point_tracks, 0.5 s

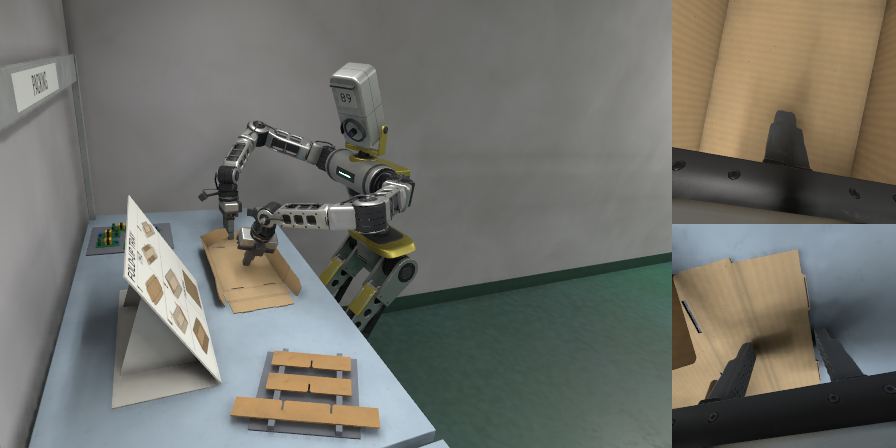R -383 31 1473, -6 95 29, -43 -29 86, 66. L -277 115 1281, -45 67 58, 86 15 49, 0. Base. Camera 615, 9 -93 -36
0: (227.2, 199.1, 1.438)
1: (230.1, 235.7, 1.436)
2: (225.2, 228.2, 1.509)
10: (259.2, 234.5, 1.212)
11: (248.9, 260.4, 1.286)
12: (242.6, 259.6, 1.276)
base: (0.000, 0.000, 0.000)

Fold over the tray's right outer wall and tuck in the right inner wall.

0: (226.8, 195.7, 1.430)
1: (230.4, 232.1, 1.419)
2: (225.6, 226.8, 1.493)
10: (258.2, 238.7, 1.218)
11: (248.6, 264.3, 1.293)
12: (242.4, 263.7, 1.284)
